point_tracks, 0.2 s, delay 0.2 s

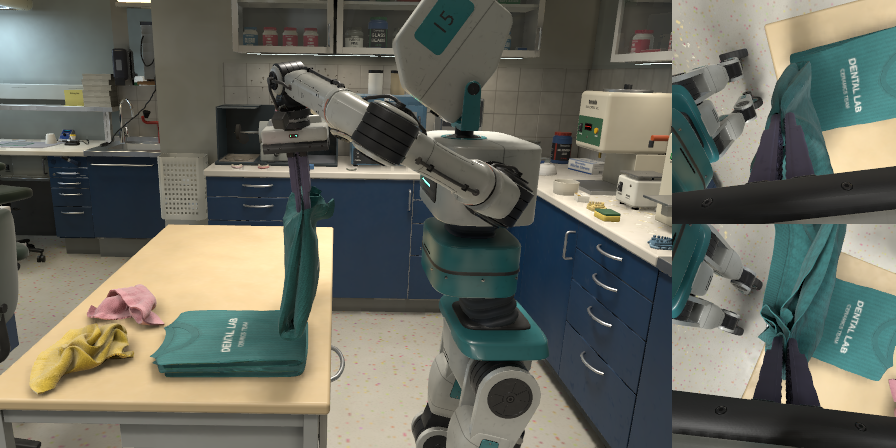R -79 -94 1352, 14 99 0, -96 14 -23, 6. L -68 -39 1154, 9 93 36, -99 6 9, 5. Base. Camera 1442, 2 -96 -26
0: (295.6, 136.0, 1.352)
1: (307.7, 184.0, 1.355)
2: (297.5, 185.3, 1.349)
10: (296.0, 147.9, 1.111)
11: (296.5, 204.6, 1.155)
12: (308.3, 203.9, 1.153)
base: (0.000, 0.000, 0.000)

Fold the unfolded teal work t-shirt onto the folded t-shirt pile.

0: (292.7, 145.3, 1.349)
1: (304.8, 193.3, 1.352)
2: (296.8, 194.5, 1.347)
10: (294.0, 158.8, 1.109)
11: (296.9, 215.1, 1.152)
12: (306.4, 214.3, 1.151)
